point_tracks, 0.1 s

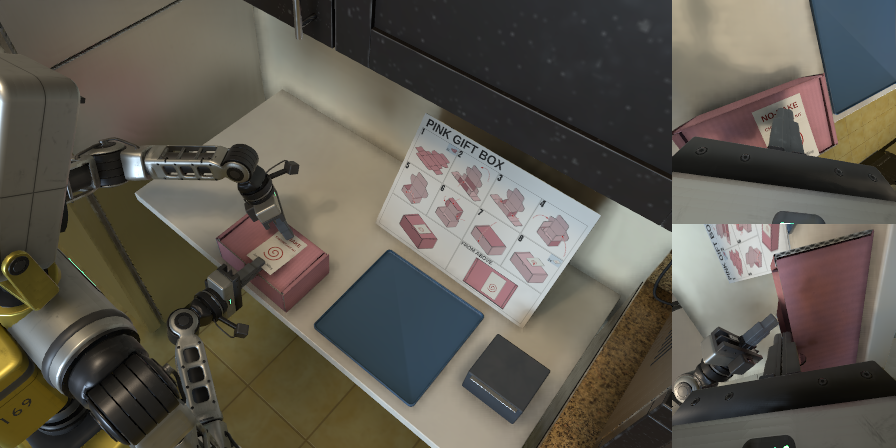R -168 87 1198, 63 -55 55, -7 66 74, 0. L -108 20 1229, 39 67 63, 25 58 -78, 0. Base. Camera 1904, 0 -60 -80
0: (216.0, 298.2, 1.132)
1: (257.3, 260.6, 1.190)
2: (257.6, 266.3, 1.205)
10: (260.6, 193.8, 1.153)
11: (287.3, 234.7, 1.221)
12: (285.7, 229.4, 1.236)
base: (0.000, 0.000, 0.000)

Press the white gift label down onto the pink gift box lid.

0: (216.0, 298.1, 1.132)
1: (257.3, 260.6, 1.190)
2: (257.6, 266.2, 1.205)
10: (261.3, 198.2, 1.166)
11: (287.9, 238.6, 1.232)
12: (286.1, 232.6, 1.250)
